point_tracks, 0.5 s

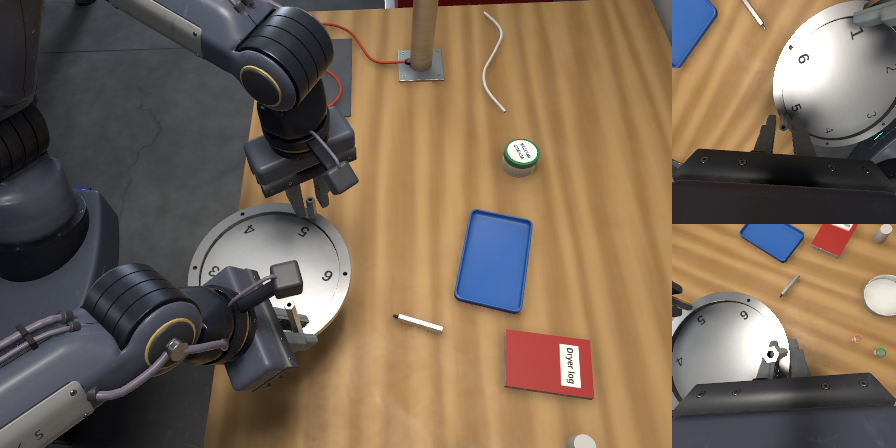R -40 121 604, 49 22 85, 43 79 -45, 14. L -32 -28 667, 6 52 85, -89 41 -19, 21. Camera 1547, -7 -53 -85
0: (229.4, 325.2, 0.503)
1: (293.6, 318.0, 0.612)
2: (305.7, 344.7, 0.597)
10: (297.6, 135.9, 0.565)
11: (294.0, 206.9, 0.663)
12: (324.1, 193.7, 0.671)

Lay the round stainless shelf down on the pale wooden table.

0: (229.0, 326.2, 0.500)
1: (295.3, 322.0, 0.607)
2: (302.4, 337.9, 0.599)
10: (297.6, 135.6, 0.565)
11: (301.8, 203.4, 0.665)
12: (316.3, 196.6, 0.669)
